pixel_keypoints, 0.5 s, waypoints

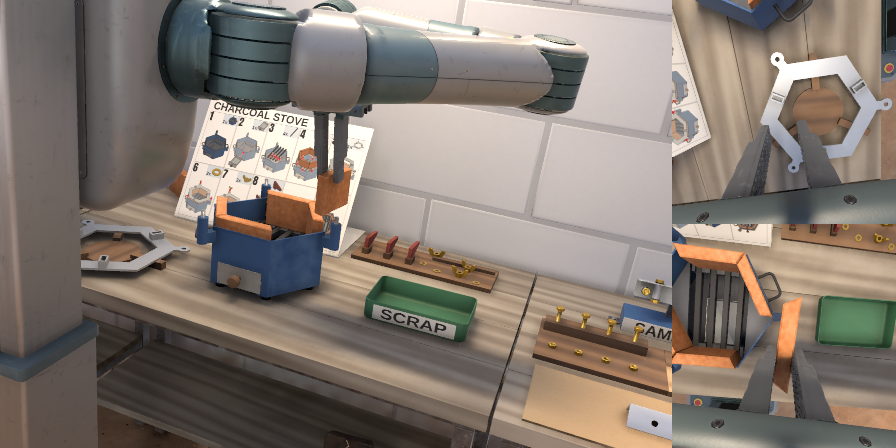R -10 -89 1192, -2 89 46, 91 21 -36, 19. L -381 -126 1367, -11 93 35, -38 29 -88, 32. Base. Camera 589, 11 -93 -35

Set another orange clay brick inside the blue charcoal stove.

R449341515451434515459439515 L312319500 B500500500
